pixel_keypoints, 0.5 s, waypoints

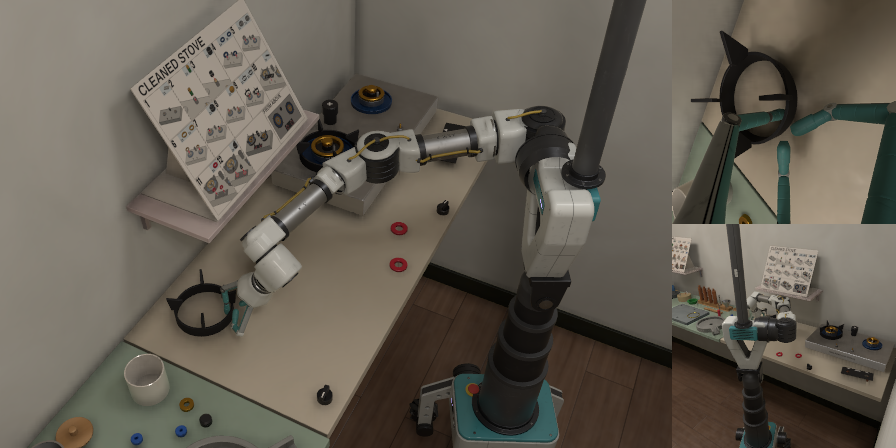R -263 216 1785, -49 42 77, 75 65 11, 9, tips 0 -2 200, 13 8 146, -14 8 146. Base. Camera 1434, 0 -71 -70

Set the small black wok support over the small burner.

R443603501420624501426632501t500503499i500500500m500500500
